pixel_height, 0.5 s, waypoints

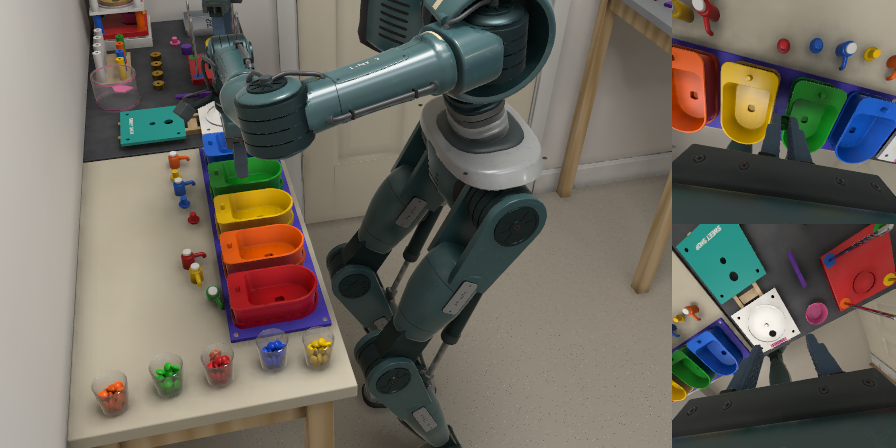R -227 632 1383, 0 100 0, 7 0 100, 60. L -165 714 1041, 0 100 0, -24 1 97, 10. Base. Camera 801, 0 63 78, 100 0 0

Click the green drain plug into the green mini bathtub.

R223036169 L249171043500500500490 B500500500
